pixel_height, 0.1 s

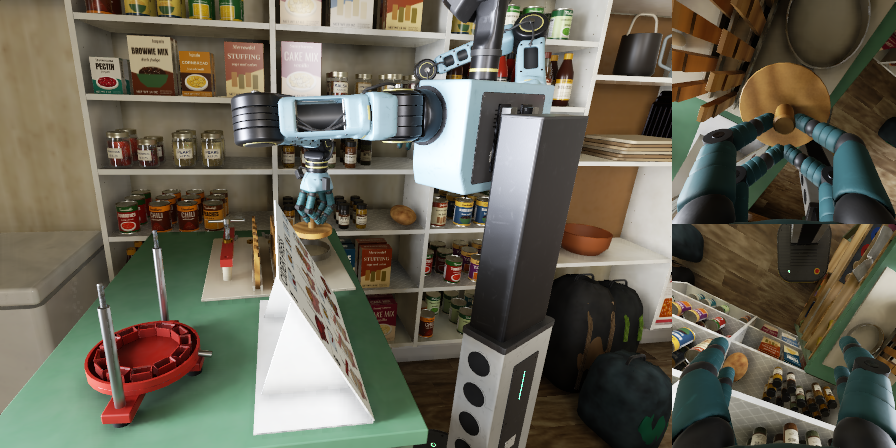R 271 149 1309, 0 100 0, -81 0 -59, 112, tips 19 -66 131, 19 66 131, -19 66 131, -19 -66 131. L -45 332 1050, 0 100 1, 76 -1 65, 15, tips 19 16 129, 19 -15 130, -19 -5 127, -19 5 127. Base. Camera 507, 1 31 95, 100 -3 0

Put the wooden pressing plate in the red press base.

R417143358500500500500 L293211203499493499485t500479491i500533480m500522485r500478485 B500500500
